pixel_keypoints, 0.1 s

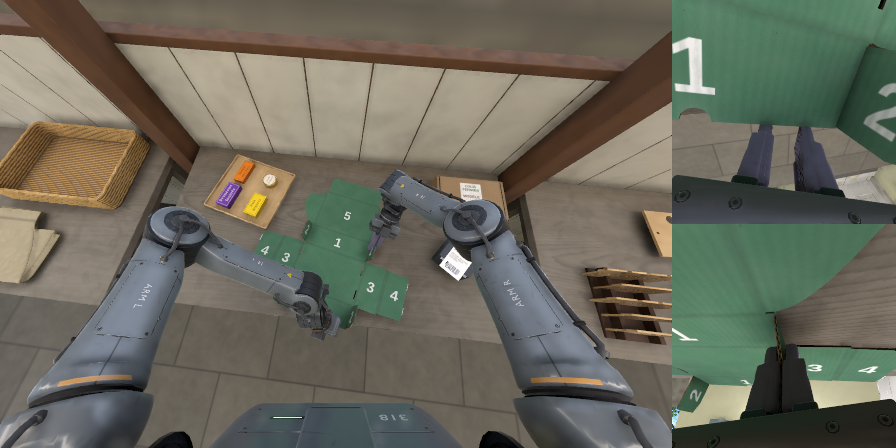R 136 86 825, -34 81 47, 93 36 6, 7. L -21 342 735, 18 56 81, 93 16 -32, 24. Base. Head 0 69. Camera 840, 0 -36 -93

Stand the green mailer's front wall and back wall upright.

R549495503533534503537536502 L482641480498651490489646488 B500500500
